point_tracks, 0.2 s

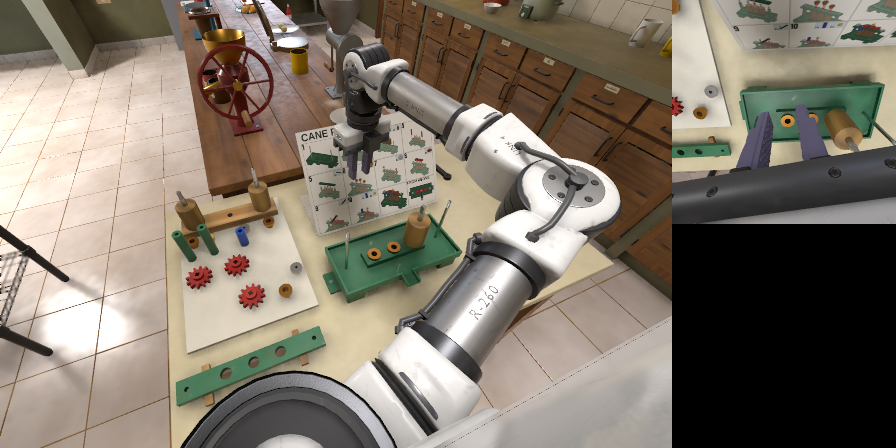R 53 -123 668, 0 66 75, 85 -40 35, 26. Base. Head -22 49. Camera 681, 0 -66 -75
0: (361.7, 121.7, 0.578)
1: (349.8, 173.1, 0.660)
2: (366.2, 166.4, 0.676)
base: (0.000, 0.000, 0.000)
head: (-0.383, 0.849)

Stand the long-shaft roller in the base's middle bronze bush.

0: (336.1, 115.0, 0.587)
1: (327.0, 166.0, 0.671)
2: (344.0, 160.0, 0.686)
